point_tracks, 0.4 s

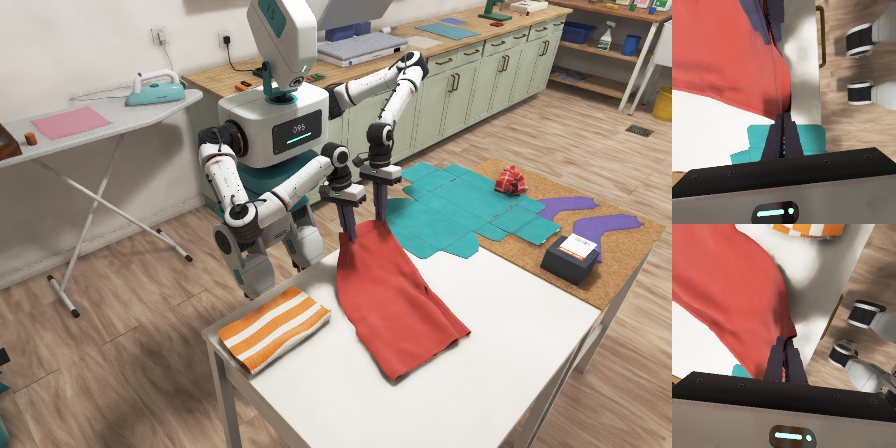R 42 34 1383, 17 85 50, -79 -18 58, 5. L 141 -25 1464, 6 91 41, -70 -25 66, 3. Base. Camera 1099, 3 -81 -59
0: (342.5, 199.0, 1.322)
1: (352.7, 235.3, 1.375)
2: (345.8, 233.6, 1.390)
10: (379.2, 178.6, 1.415)
11: (377.0, 214.1, 1.472)
12: (382.7, 215.9, 1.457)
base: (0.000, 0.000, 0.000)

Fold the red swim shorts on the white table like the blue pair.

0: (343.3, 194.9, 1.315)
1: (352.9, 231.4, 1.369)
2: (347.4, 230.2, 1.380)
10: (380.1, 174.9, 1.408)
11: (378.5, 211.0, 1.463)
12: (383.5, 212.4, 1.450)
